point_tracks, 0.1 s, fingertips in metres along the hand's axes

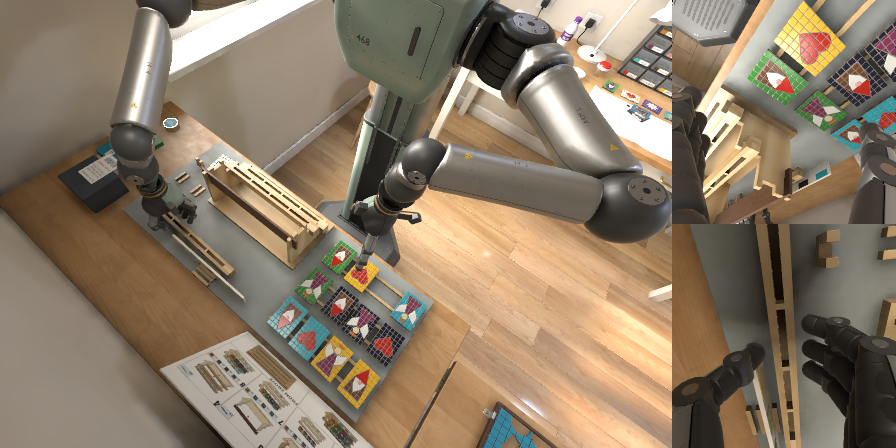R -434 -10 896, -8 47 88, 64 -65 41, 31, tips 0 -25 145, 23 23 147, 0 23 147, -23 23 147. L 62 30 803, -29 46 84, -6 87 -50, 126, tips 0 76 145, 23 -74 147, 0 -74 147, -23 -74 147. Base. Camera 1742, 11 -50 -86
0: (158.4, 195.2, 0.791)
1: (167.5, 225.4, 0.886)
2: (183.1, 213.3, 0.907)
3 thumb: (0.000, -0.025, 0.145)
4 index: (0.023, 0.023, 0.147)
5 middle: (0.000, 0.023, 0.147)
6 ring: (-0.023, 0.023, 0.147)
10: (380.1, 211.2, 0.702)
11: (359.5, 263.2, 0.767)
12: (361.1, 210.0, 0.840)
13 thumb: (0.000, 0.076, 0.145)
14 index: (0.023, -0.074, 0.147)
15 middle: (0.000, -0.074, 0.147)
16 ring: (-0.023, -0.074, 0.147)
base: (0.000, 0.000, 0.000)

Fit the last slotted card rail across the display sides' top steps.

0: (159.0, 196.2, 0.794)
1: (168.1, 226.1, 0.889)
2: (183.6, 214.1, 0.910)
10: (380.1, 211.2, 0.702)
11: (359.5, 263.2, 0.767)
12: (361.0, 210.1, 0.840)
13 thumb: (0.000, 0.075, 0.145)
